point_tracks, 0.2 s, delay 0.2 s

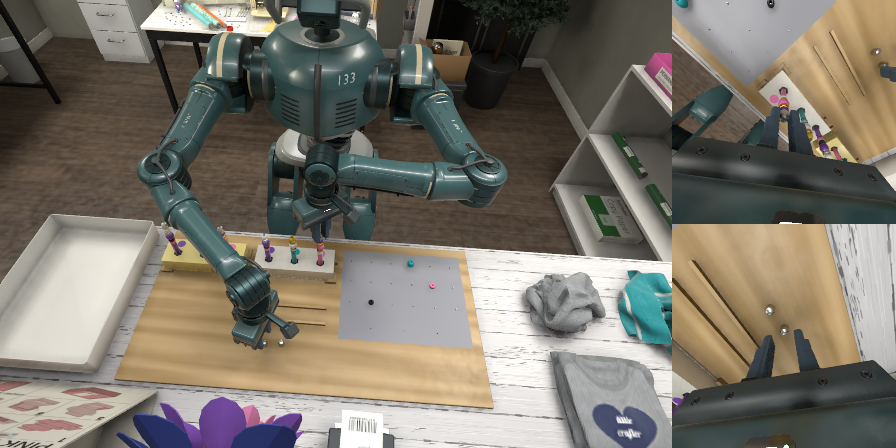R -160 243 820, -3 63 77, -31 73 -61, 28. L -35 24 860, -4 63 77, -84 40 -37, 13. Base. Camera 1647, 3 -63 -77
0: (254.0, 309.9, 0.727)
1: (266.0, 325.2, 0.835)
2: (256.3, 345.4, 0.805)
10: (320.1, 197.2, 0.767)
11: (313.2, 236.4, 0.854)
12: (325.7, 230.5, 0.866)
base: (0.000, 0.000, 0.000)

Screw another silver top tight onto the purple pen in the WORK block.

0: (254.0, 310.0, 0.727)
1: (266.0, 325.3, 0.835)
2: (256.4, 345.6, 0.805)
10: (319.9, 198.2, 0.770)
11: (313.8, 232.2, 0.865)
12: (325.1, 236.4, 0.859)
